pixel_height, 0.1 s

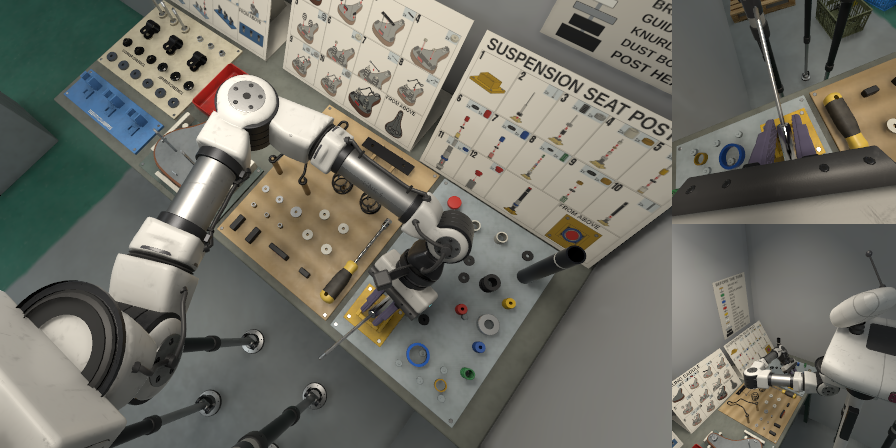R 3 711 52, -54 71 -45, -65 0 76, 23. Base. Camera 790, -9 95 31, 100 9 0

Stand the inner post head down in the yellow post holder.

R372311080500500500513
